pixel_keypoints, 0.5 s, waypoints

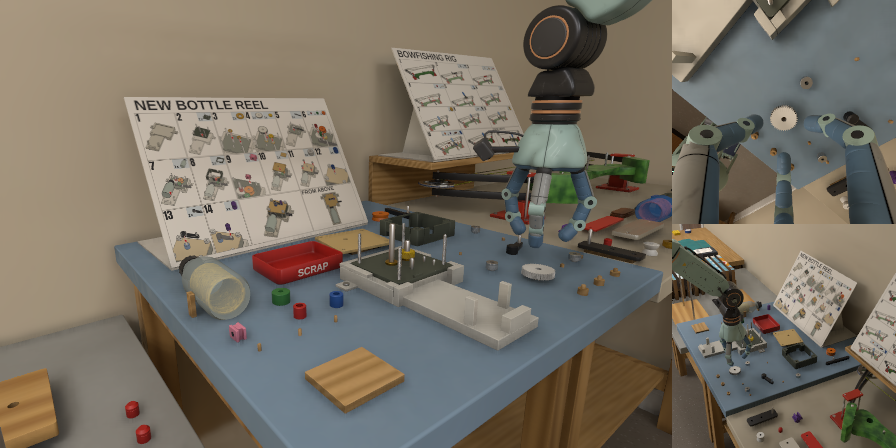R 290 10 604, 1 96 26, 54 -22 81, 53, tips 0 -35 147, 29 17 146, -30 17 146. Base. Camera 243, -1 -97 -26

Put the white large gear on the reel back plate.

R713421516698556513706533517t500500500i501501500m499500500
